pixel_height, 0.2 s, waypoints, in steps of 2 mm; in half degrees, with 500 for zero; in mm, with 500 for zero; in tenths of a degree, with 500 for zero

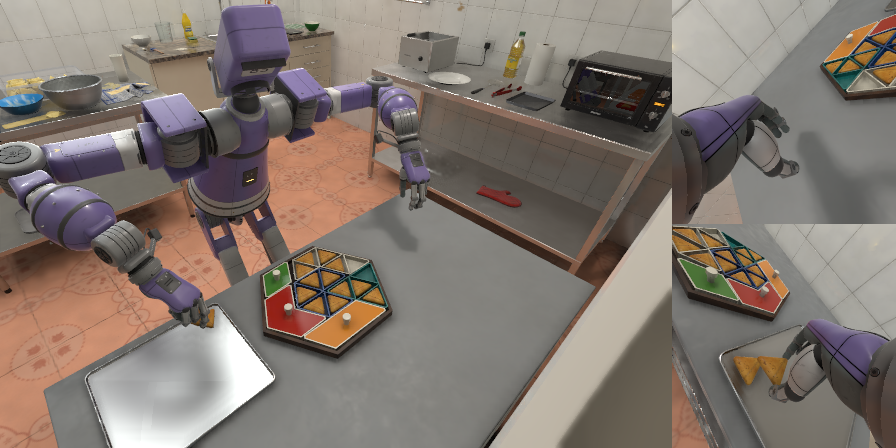R -309 658 489, -2 100 -5, 95 0 -32, 31, tips 15 15 124, 15 77 125, 6 44 67, -10 41 59. L 225 594 877, 0 100 0, -36 0 93, 50, tips 15 -15 125, 24 -79 126, 7 -79 125, -10 -40 66. Base. Camera 1602, 1 62 79, 100 -2 0

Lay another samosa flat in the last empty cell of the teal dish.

R215311472495501502485t500505500i501495499m500500500r500500500 L407198504500500500499t500500500i500500500m500500500r500499500 B500500500
